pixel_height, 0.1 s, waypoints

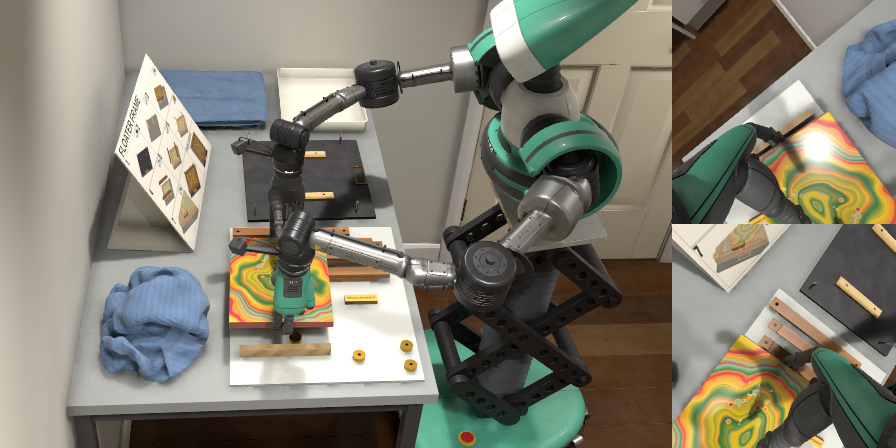R -41 1177 1402, 3 72 -69, -5 69 72, 96, tips 15 -12 123, 24 108 123, 6 107 125, -10 41 66, -22 39 59. L -26 1176 1214, -8 71 70, -7 -70 71, 96, tips 15 12 123, 24 -103 125, 6 -107 125, -10 -40 67, -21 -39 59. Base. Camera 1300, 4 63 78, 100 -7 0

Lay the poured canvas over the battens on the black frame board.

R278234125498499500493t500500500i500499500m500489502r500500500l500500500 L281294125501500501490t500500500i499511502m500500500r500500500l500500501 B500492500
